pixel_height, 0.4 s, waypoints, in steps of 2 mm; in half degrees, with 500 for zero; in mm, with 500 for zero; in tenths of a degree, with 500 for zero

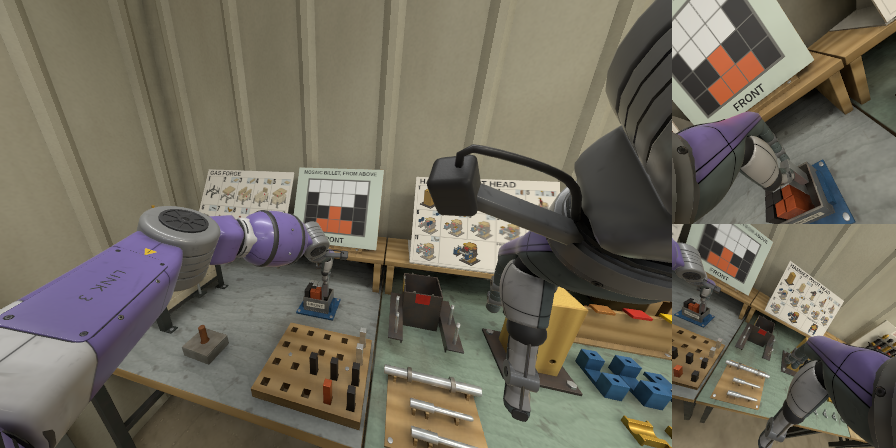R 163 178 162, 0 100 0, 49 0 87, 96, tips 15 -12 123, 21 106 124, 4 106 125, -13 107 122. L -31 414 621, -3 100 7, -17 7 -98, 2, tips 15 -34 124, 16 -58 125, 6 -45 63, -10 -43 56. Base. Camera 1281, 0 34 94, 100 0 0

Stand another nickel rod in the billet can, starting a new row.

R506340551 L325282421501500500498t504479492i504520491m500501500r500501501
